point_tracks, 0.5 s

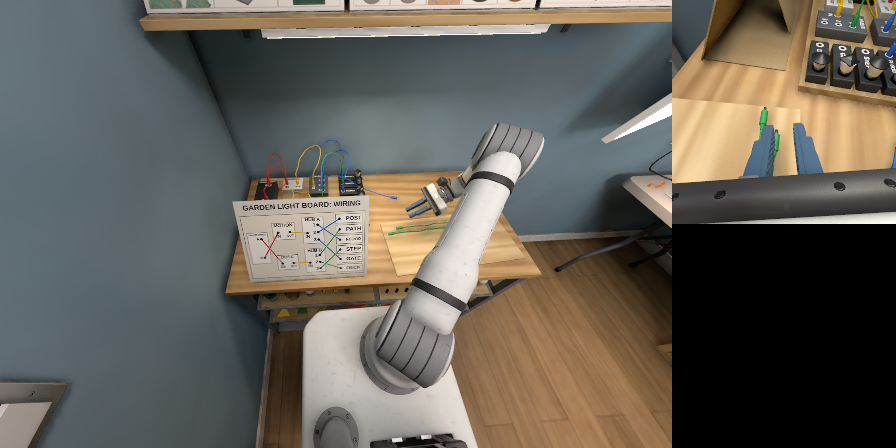R 291 -46 875, -80 46 38, -27 -84 47, 19. Base. Camera 772, 0 -59 -80
0: (439.6, 195.5, 0.830)
1: (411.7, 215.3, 0.866)
2: (407.5, 207.2, 0.884)
base: (0.000, 0.000, 0.000)

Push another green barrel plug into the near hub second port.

0: (443.0, 204.1, 0.863)
1: (415.0, 221.5, 0.893)
2: (411.5, 214.1, 0.916)
